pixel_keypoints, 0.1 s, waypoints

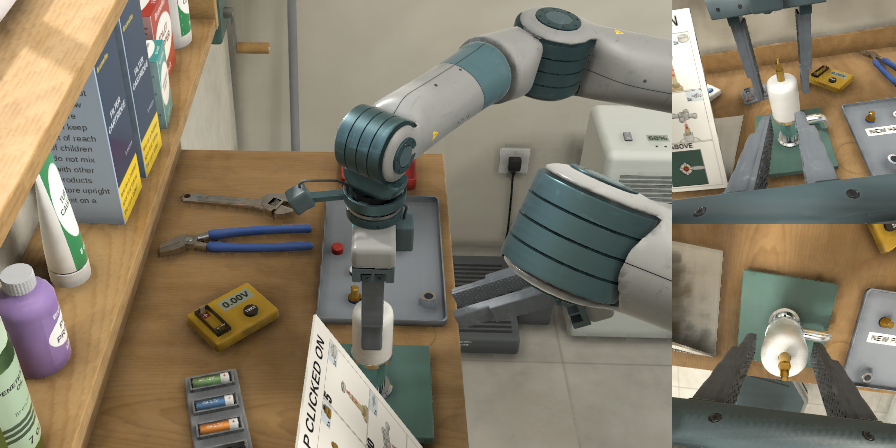R 45 117 1118, 1 78 63, 4 -62 78, 64. L 157 100 1097, -90 31 30, 4 -63 78, 26. Base. Camera 1775, -1 -78 -62

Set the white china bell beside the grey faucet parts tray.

R536528499534670505535610495 L723577500 B500501500
